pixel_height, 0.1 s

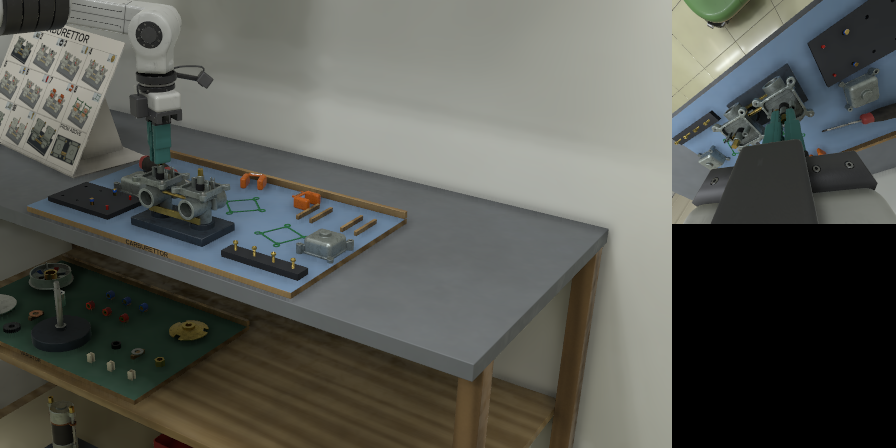R -303 562 1611, 0 100 0, -57 0 82, 8. Base. Camera 705, 1 39 92, 100 -2 0

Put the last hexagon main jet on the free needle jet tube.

R159154143500450500515 B500500500
